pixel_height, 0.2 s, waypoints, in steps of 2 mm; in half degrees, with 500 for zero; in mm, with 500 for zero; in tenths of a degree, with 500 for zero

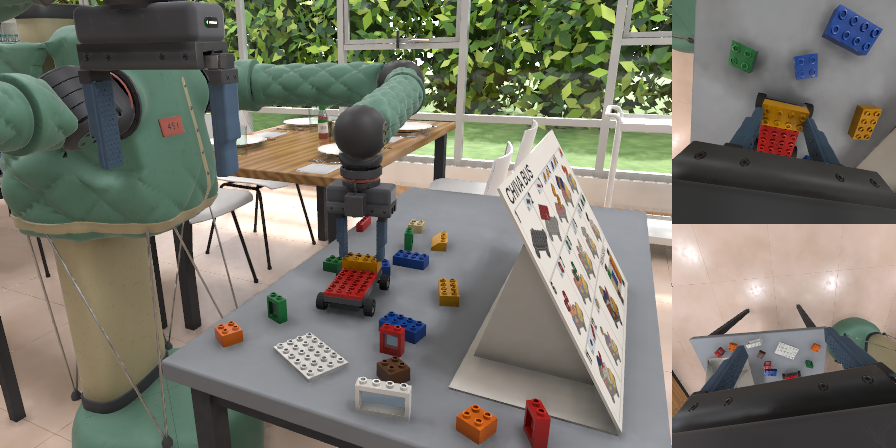R -148 89 449, 0 100 0, -95 0 33, 107. L 37 346 860, 0 100 0, 94 0 -33, 56. Base. Camera 1154, -1 32 95, 100 2 0

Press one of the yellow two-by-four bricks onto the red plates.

R166156532 L361251403500500500489 B500500500
